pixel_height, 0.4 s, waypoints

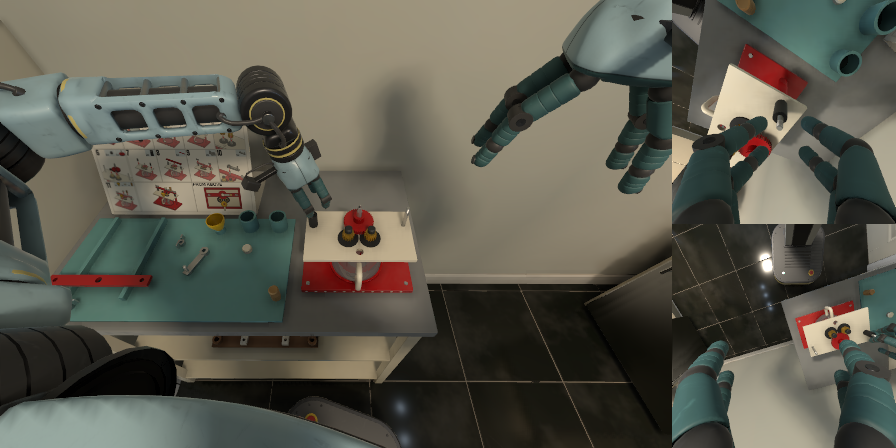R 219 166 221, 0 100 0, -95 0 30, 112, tips 19 -66 131, 19 66 131, -19 66 131, -19 -66 131. L -51 387 373, 21 97 11, -50 1 87, 34, tips 19 25 131, 19 -25 131, -19 -25 131, -19 25 131. Base. Camera 586, 0 78 63, 100 0 0

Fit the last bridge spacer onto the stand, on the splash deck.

R550155420i500500500m500500500 L219211208491492513501t500500500i500500500m500501500r500500500 B500500500
